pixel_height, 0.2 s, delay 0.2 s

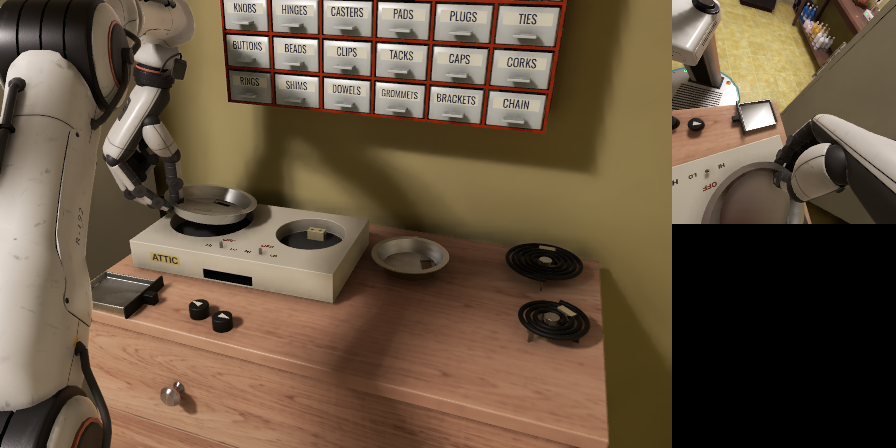R -288 393 929, 37 92 13, -86 39 -34, 0, tips 21 58 176, 34 76 177, 8 76 177, -14 61 80, -31 60 73. Base. Camera 505, 0 43 90, 100 0 0

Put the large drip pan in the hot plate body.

R168199106500499500500t503526489i497488495m499489494r500500499l501500500
